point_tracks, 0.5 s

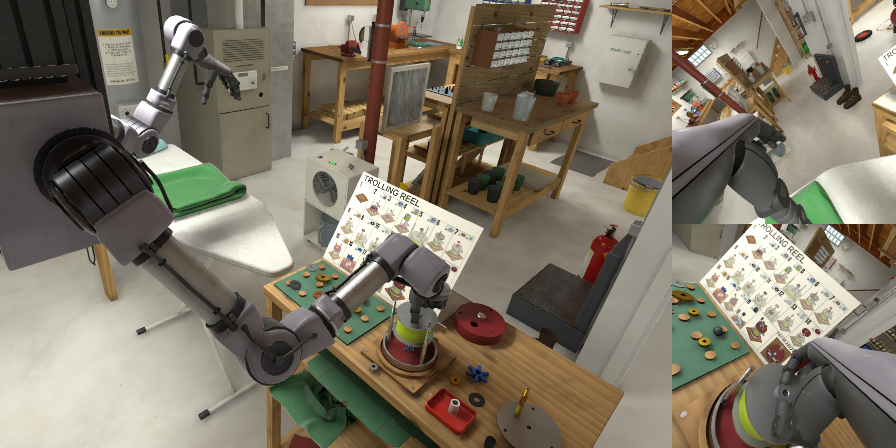R 187 208 1010, -8 86 51, 46 -42 78, 8, tips 15 29 109, 22 60 110, 5 45 63, -12 42 56, -28 40 51. L -360 -393 1381, -7 86 51, -73 30 -61, 96, tips 15 12 123, 26 -105 124, 5 -106 125, -16 -106 122, -40 -102 103. Base. Camera 805, 7 -86 -51
0: (426.3, 271.9, 0.949)
1: (414.8, 317.6, 0.999)
2: (418.6, 310.4, 1.021)
3: (0.015, 0.029, 0.109)
4: (0.022, 0.060, 0.110)
5: (0.005, 0.045, 0.063)
6: (-0.012, 0.042, 0.056)
7: (-0.028, 0.040, 0.051)
10: (217.8, 57.2, 1.320)
11: (203.3, 99.8, 1.345)
12: (236.2, 95.1, 1.416)
13: (0.015, 0.012, 0.123)
14: (0.026, -0.105, 0.124)
15: (0.005, -0.106, 0.125)
16: (-0.016, -0.106, 0.122)
17: (-0.040, -0.102, 0.103)
base: (0.000, 0.000, 0.000)

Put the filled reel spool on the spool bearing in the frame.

0: (422.6, 286.2, 0.969)
1: (412.1, 329.1, 1.022)
2: (414.8, 324.0, 1.037)
3: (0.018, 0.047, 0.101)
4: (0.021, 0.043, 0.097)
6: (-0.012, 0.043, 0.056)
7: (-0.027, 0.040, 0.051)
10: (217.8, 57.1, 1.320)
11: (203.4, 99.8, 1.345)
12: (236.3, 95.0, 1.416)
